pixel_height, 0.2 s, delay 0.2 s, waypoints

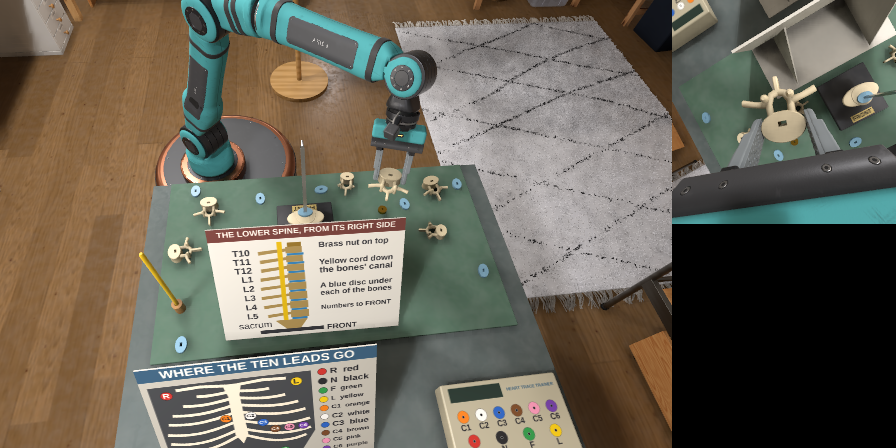R 150 711 581, -7 91 -40, -98 0 18, 51. Base. Camera 989, 3 84 53, 100 -4 0

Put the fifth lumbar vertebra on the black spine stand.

R363156332500488500496 B499500500
